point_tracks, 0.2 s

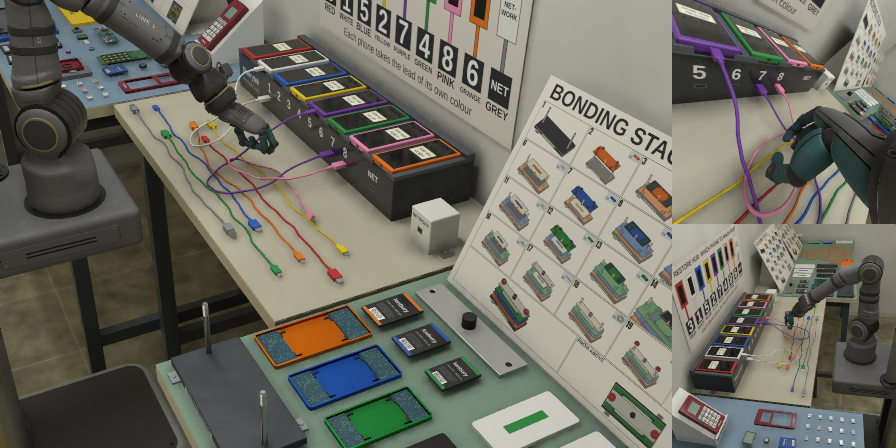R -150 -141 1621, 12 70 71, 85 30 -44, 10, tips 15 23 91, 15 56 91, 5 36 62. Base. Camera 802, 2 -84 -54
0: (246.2, 101.6, 1.536)
1: (251.8, 148.7, 1.628)
2: (264.3, 152.9, 1.614)
3: (0.015, 0.023, 0.091)
4: (0.015, 0.056, 0.091)
5: (0.005, 0.036, 0.062)
base: (0.000, 0.000, 0.000)

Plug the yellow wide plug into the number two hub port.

0: (239.1, 93.2, 1.586)
1: (237.4, 139.8, 1.676)
2: (251.9, 141.9, 1.671)
5: (0.005, 0.036, 0.063)
